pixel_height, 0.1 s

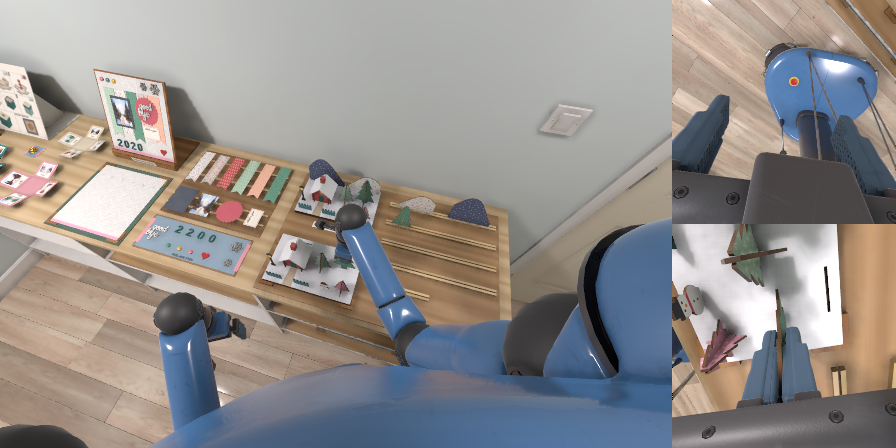R 29 795 387, -4 100 1, 29 0 96, 7. L -285 743 142, 1 100 0, 98 -1 22, 94. Base. Camera 898, 0 84 54, 100 0 0

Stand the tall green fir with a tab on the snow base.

R344256101500500499493 L221336156 B500500500
